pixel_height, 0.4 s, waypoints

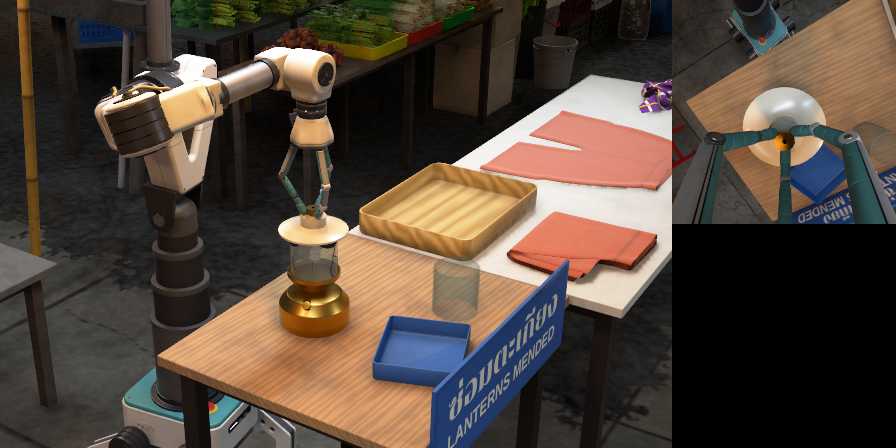R -49 832 1884, 0 100 0, 100 0 -5, 21, tips 0 -16 199, 17 7 199, -13 10 199. Base. Camera 1092, 0 42 91, 100 0 0

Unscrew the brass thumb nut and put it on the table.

R313209260500488500485t500518494i477489491m518485491 B500500500
